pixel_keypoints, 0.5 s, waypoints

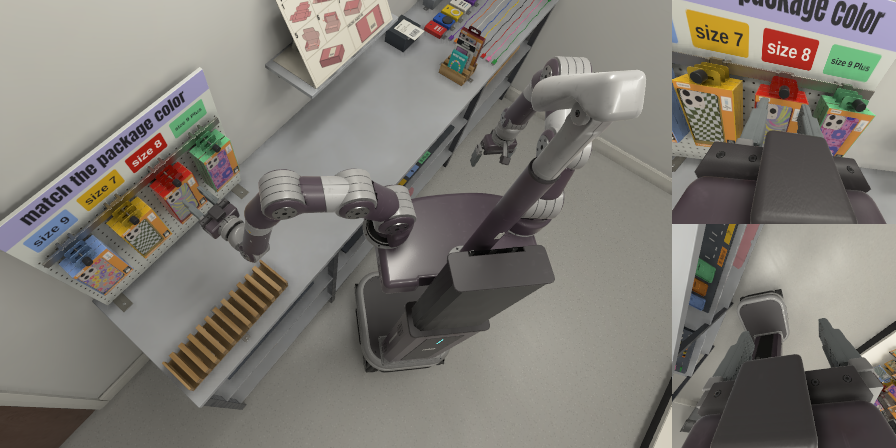R 520 -217 1454, -2 42 91, 99 -8 6, 94. L -387 -71 1166, -77 -59 23, 63 -70 33, 44. Base. Camera 1435, 2 -42 -91

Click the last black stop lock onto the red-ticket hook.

done
